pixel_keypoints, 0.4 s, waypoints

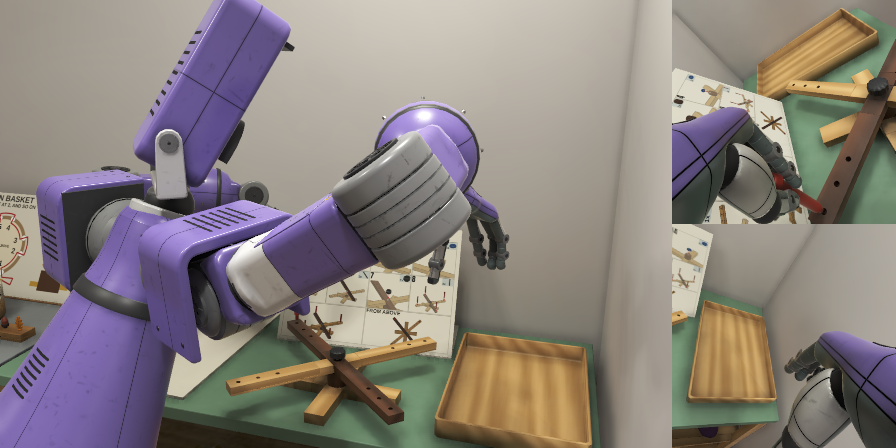R 182 63 986, 0 97 26, 76 -17 63, 96, tips 15 -12 123, 21 106 124, 4 106 125, -13 107 122. L -87 134 1528, -2 96 28, -99 -5 9, 3, tips 15 -35 124, 24 -50 125, 6 -56 125, -10 -43 56. Base. Camera 699, 0 -97 -26

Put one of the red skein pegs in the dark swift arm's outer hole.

R627443500 L459516500456591500463591501t501490497i498504498m500505498r500500500 B500500500
